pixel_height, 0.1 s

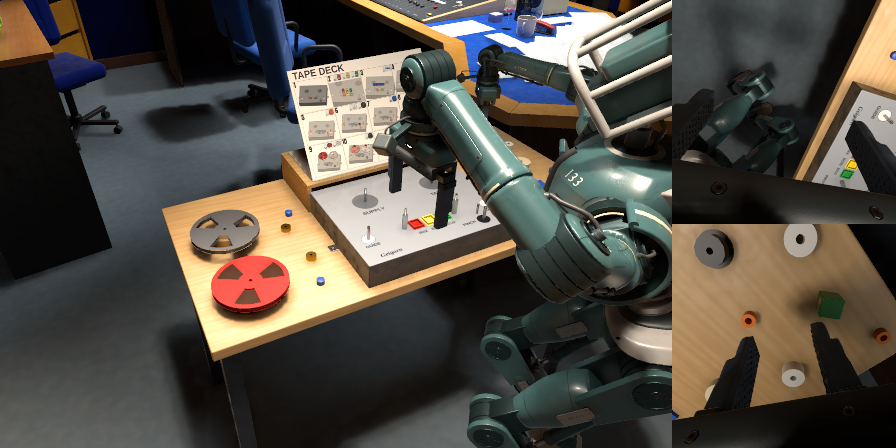R 468 739 1594, 0 100 -2, 6 2 100, 44. L 122 464 697, 0 100 0, -50 0 87, 110. Base. Camera 838, -1 59 81, 100 2 0

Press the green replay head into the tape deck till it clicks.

R480119080501522500500 L416201374 B500500500
